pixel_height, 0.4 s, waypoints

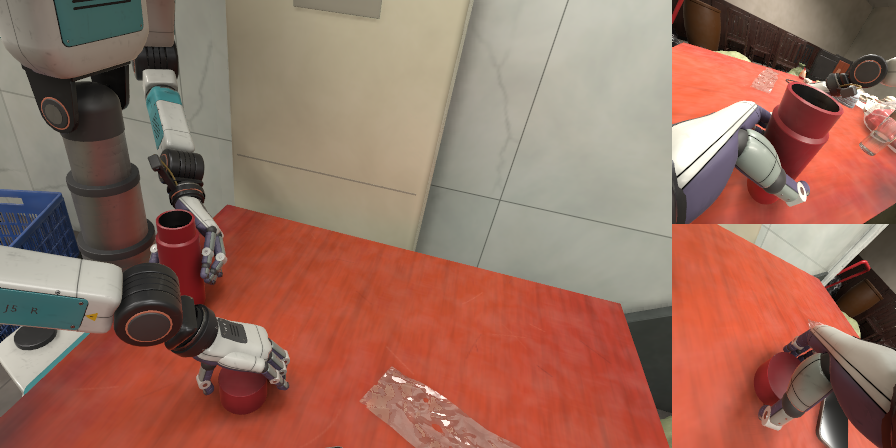R -88 563 420, 0 100 0, 93 0 36, 86, tips 15 -3 122, 21 98 121, 4 99 123, -12 98 120, -28 98 100. L -224 505 595, -26 52 -82, -95 0 30, 86, tips 15 3 122, 21 -98 121, 4 -99 123, -12 -98 120, -28 -98 100. Camera 594, 5 55 83, 100 -9 0

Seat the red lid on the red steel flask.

R243376031500500500491t500503500i500494501m500493500r500496500l501500500 L180265089500500500491t500496500i500506501m500507500r500505500l501500500
